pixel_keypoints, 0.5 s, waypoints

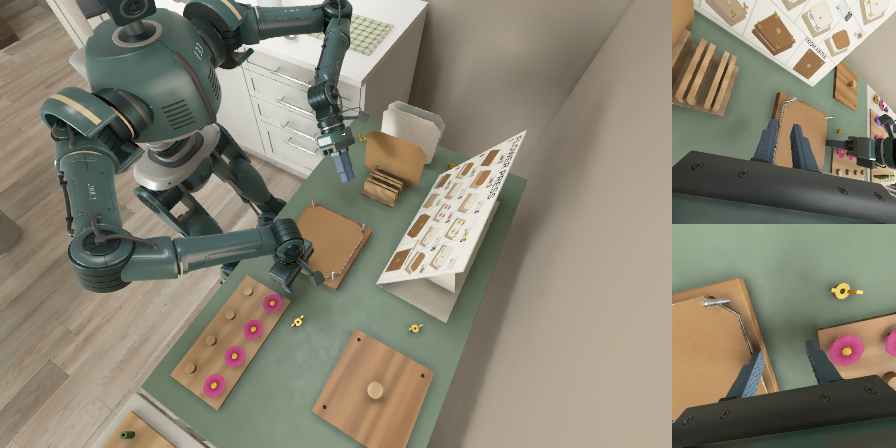R -99 135 862, 1 52 85, -50 74 -45, 58. L 30 -125 902, 30 91 28, -45 40 -80, 20. Base. Camera 1680, -1 -52 -85

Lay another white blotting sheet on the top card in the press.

R454547500 L512298450526371477534361470 B500500500
